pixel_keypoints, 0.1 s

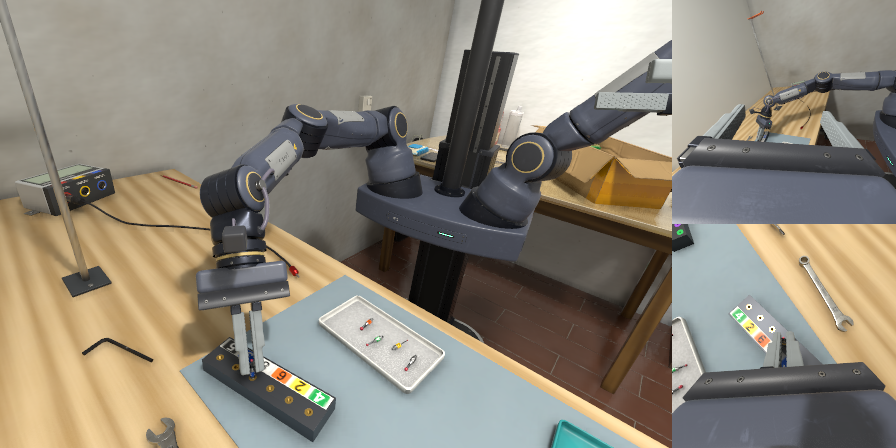R -107 174 437, 15 97 -19, -95 9 -31, 6. L 336 -154 394, -95 -13 27, 28 -10 95, 110. Camera 405, 7 -89 -45

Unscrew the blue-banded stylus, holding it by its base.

R399566496423702501406709500 L893301499766317500829269499
